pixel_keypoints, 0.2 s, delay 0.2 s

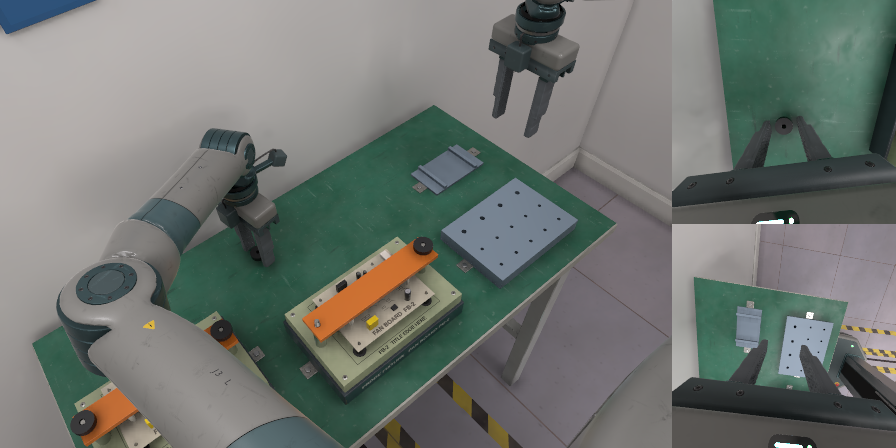R 315 -185 923, 7 64 77, 61 58 -54, 60. L -151 53 1015, 7 63 77, 73 49 -47, 48. Base. Camera 819, -7 -63 -77

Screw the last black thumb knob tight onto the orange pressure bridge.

R691253500 L409479499429547505415531493 B500500500
